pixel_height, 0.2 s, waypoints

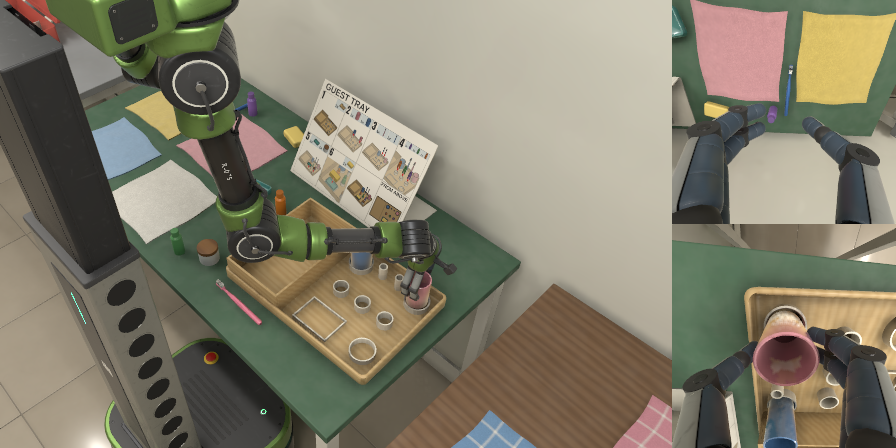R 205 1228 977, 0 100 0, -58 0 -81, 49, tips 0 -33 145, 12 33 147, -12 33 147. L -378 1030 1723, 0 100 0, -66 0 75, 40, tips 0 29 146, 12 -28 146, -12 -28 146. Base. Camera 1312, 0 72 69, 100 0 0

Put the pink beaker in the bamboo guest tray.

R418288070500500500485t500513497i500489498m500488498 L208047282500499500499t500500500i500501500m500501500 B500499500
